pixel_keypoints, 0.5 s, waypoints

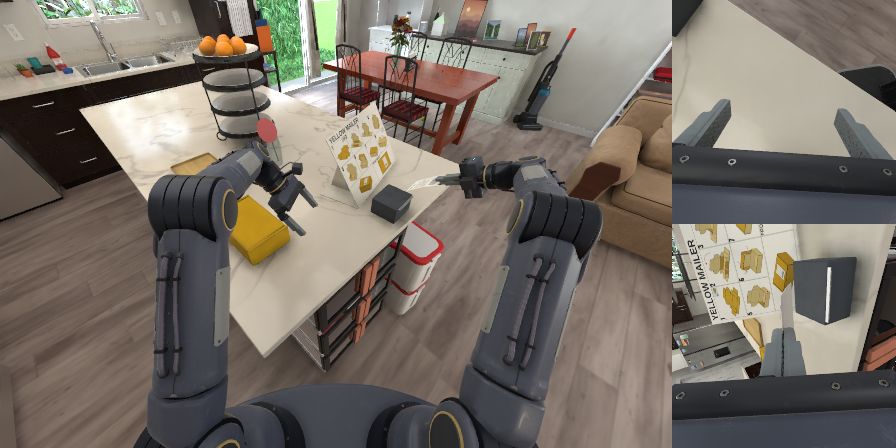R 331 -138 778, -66 -6 75, 38 83 40, 0. L -85 -21 738, 56 65 51, -24 72 -65, 110. Base. Head 0 46. Camera 682, 0 -70 -72

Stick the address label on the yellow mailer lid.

R647426489604424487606437492 L444445501 B500500500 E500500
